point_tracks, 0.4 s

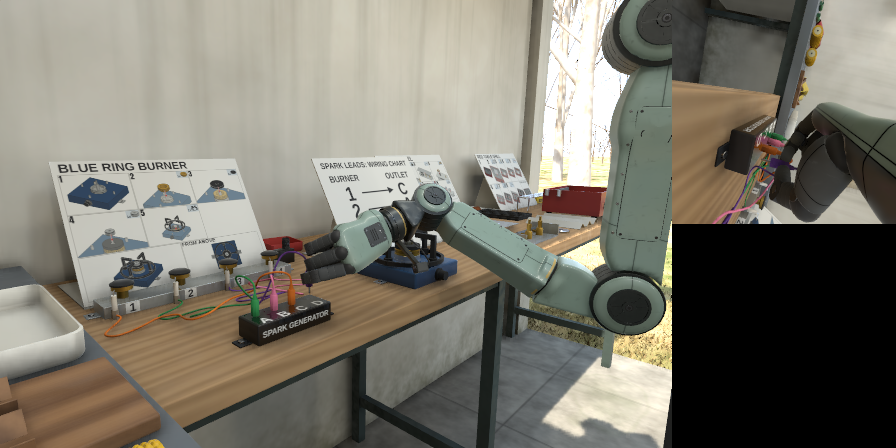R -56 88 749, -88 38 29, -27 10 -96, 0, tips 23 41 129, 25 66 131, 8 54 75, -13 52 67. Camera 1152, 0 -99 -17
0: (365.3, 248.7, 0.715)
1: (304.7, 273.0, 0.759)
2: (300.7, 275.6, 0.740)
3: (0.023, 0.041, 0.129)
4: (0.025, 0.066, 0.131)
5: (0.008, 0.054, 0.075)
6: (-0.013, 0.052, 0.067)

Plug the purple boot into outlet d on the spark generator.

0: (365.4, 250.2, 0.715)
1: (304.6, 274.3, 0.759)
2: (300.7, 276.7, 0.740)
3: (0.023, 0.047, 0.126)
4: (0.026, 0.061, 0.129)
5: (0.008, 0.055, 0.075)
